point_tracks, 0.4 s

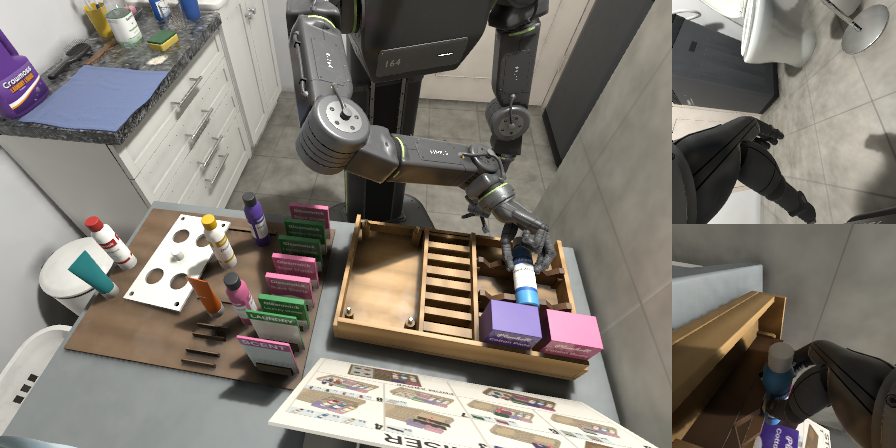R 336 75 659, -10 99 -11, 96 7 -27, 28, tips 12 18 104, 20 59 105, 6 58 105, -9 36 47, -18 35 43. L 505 -44 1340, -22 22 95, -88 37 -29, 81, tips 13 10 103, 18 -89 104, 3 -90 105, -11 -90 102, -24 -88 86. Base. Camera 1428, -4 -63 -78
0: (526.3, 199.2, 0.671)
1: (508.9, 264.0, 0.665)
2: (538.2, 266.6, 0.652)
3: (0.012, 0.018, 0.104)
4: (0.020, 0.059, 0.105)
5: (0.006, 0.058, 0.105)
6: (-0.009, 0.036, 0.047)
7: (-0.018, 0.035, 0.043)
10: (494.7, 201.7, 1.227)
11: (463.1, 215.9, 1.326)
12: (484.5, 206.0, 1.355)
13: (0.013, 0.010, 0.103)
14: (0.018, -0.089, 0.104)
15: (0.003, -0.090, 0.105)
16: (-0.011, -0.090, 0.102)
17: (-0.024, -0.088, 0.086)
base: (0.000, 0.000, 0.000)

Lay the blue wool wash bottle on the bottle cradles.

0: (526.2, 199.2, 0.671)
1: (505.2, 263.7, 0.667)
2: (541.9, 266.9, 0.651)
3: (0.012, 0.012, 0.104)
4: (0.020, 0.065, 0.105)
5: (0.006, 0.065, 0.105)
6: (-0.009, 0.035, 0.050)
7: (-0.018, 0.035, 0.044)
10: (494.7, 201.7, 1.226)
11: (463.1, 215.9, 1.326)
12: (484.5, 206.0, 1.355)
